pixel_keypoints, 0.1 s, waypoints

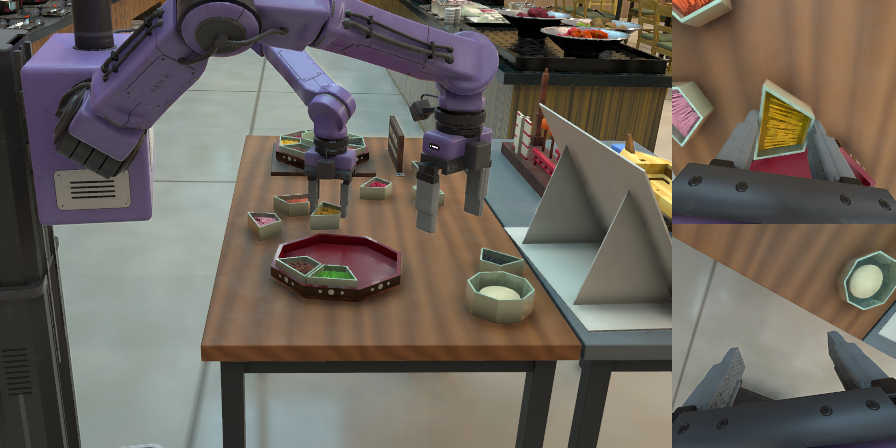R 164 -15 1066, -3 92 38, 74 -23 63, 94. L -13 -31 1527, -3 93 38, 97 12 -23, 54. Base. Camera 1413, 3 -93 -38

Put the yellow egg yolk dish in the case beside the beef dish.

R621363500586498499637471500 L478391437492482441462479436 B500500500
